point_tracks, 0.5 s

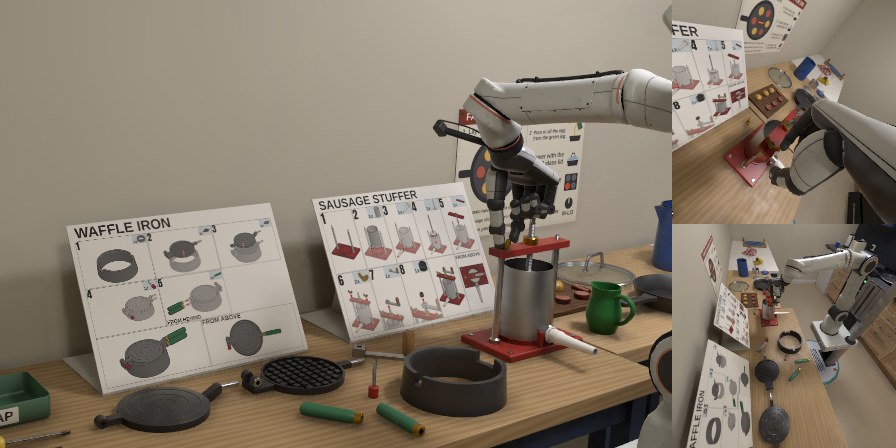R 327 21 1848, -4 97 24, 63 -16 76, 20, tips 21 34 176, 22 90 176, 9 62 105, -14 57 94, -31 56 84. Base. Camera 691, 4 -97 -24
0: (512.6, 172.0, 1.819)
1: (502.2, 236.1, 1.833)
2: (512.7, 232.5, 1.863)
3: (0.021, 0.034, 0.176)
4: (0.022, 0.090, 0.176)
5: (0.009, 0.062, 0.105)
6: (-0.014, 0.057, 0.094)
7: (-0.031, 0.056, 0.084)
base: (0.000, 0.000, 0.000)

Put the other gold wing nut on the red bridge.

0: (511.1, 153.5, 1.886)
1: (498.3, 214.8, 1.897)
2: (501.2, 212.3, 1.928)
3: (0.021, 0.045, 0.177)
4: (0.022, 0.093, 0.177)
6: (-0.014, 0.057, 0.095)
7: (-0.030, 0.056, 0.084)
